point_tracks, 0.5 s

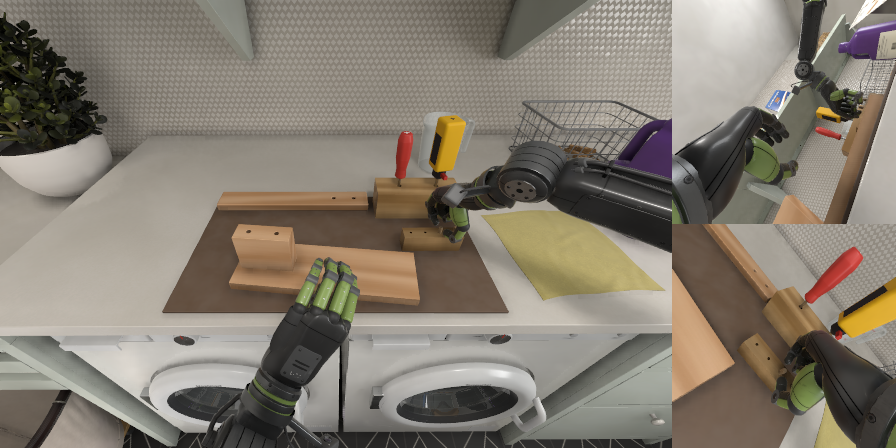R 216 15 579, 1 75 66, -33 -62 71, 11, tips 18 28 106, 17 66 108, 6 43 74, -10 40 66, -22 39 60. L -5 86 412, 14 -62 77, -60 57 56, 38, tips 15 -20 124, 21 -73 125, 4 -73 125, -12 -74 122, -28 -76 109. Base. Head 0 41. Camera 438, 0 -75 -66
0: (455.7, 180.7, 0.499)
1: (444.5, 235.2, 0.568)
2: (435.4, 225.4, 0.590)
3: (0.018, 0.028, 0.106)
4: (0.017, 0.066, 0.108)
5: (0.006, 0.043, 0.074)
6: (-0.010, 0.040, 0.066)
7: (-0.022, 0.039, 0.060)
10: (315.8, 364.3, 0.319)
11: (320.2, 290.3, 0.428)
12: (343.4, 272.4, 0.396)
13: (0.015, -0.020, 0.124)
14: (0.021, -0.073, 0.125)
15: (0.004, -0.073, 0.125)
16: (-0.012, -0.074, 0.122)
17: (-0.028, -0.076, 0.109)
base: (0.000, 0.000, 0.000)
head: (-0.001, 0.719)

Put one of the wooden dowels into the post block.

0: (455.2, 182.8, 0.502)
1: (444.0, 236.7, 0.571)
2: (435.1, 227.0, 0.593)
3: (0.017, 0.028, 0.106)
5: (0.006, 0.044, 0.074)
7: (-0.021, 0.039, 0.060)
14: (0.021, -0.073, 0.126)
17: (-0.028, -0.075, 0.109)
head: (-0.004, 0.719)
